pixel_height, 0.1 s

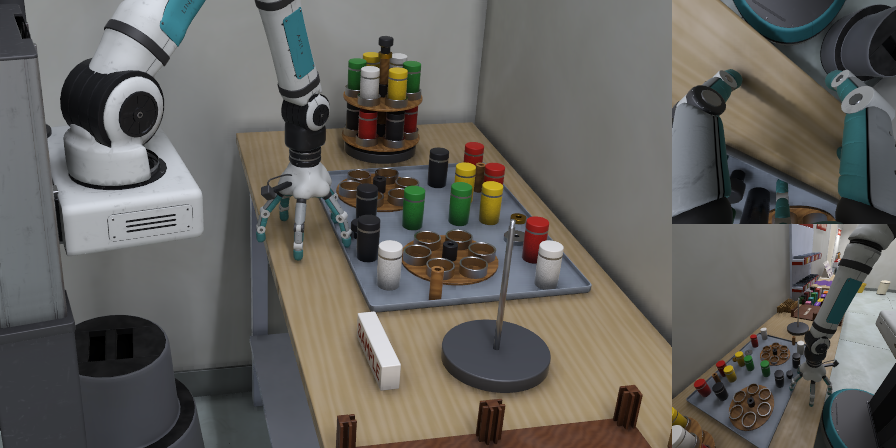R -35 855 1618, 0 100 0, 10 0 100, 153, tips 0 -84 147, 79 -25 147, 48 67 147, -54 69 145, -84 -24 146. Base. Camera 873, 1 46 89, 100 -3 0

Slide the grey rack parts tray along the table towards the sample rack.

R286232019500500500496t500500500i500500500m500500500r508498502l508498502 B500500500
